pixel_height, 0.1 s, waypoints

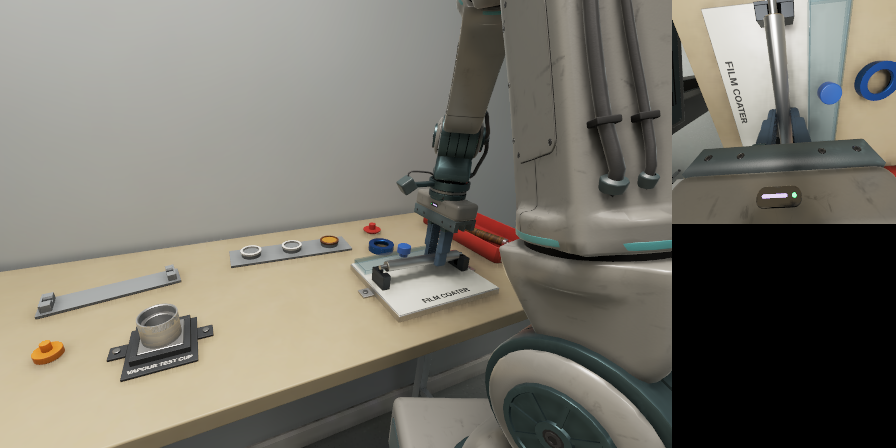R 198 288 544, -4 100 -2, -39 0 92, 19. Base. Camera 339, 1 38 92, 100 -2 0

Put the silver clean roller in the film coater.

R434258044500499500481 B500500500
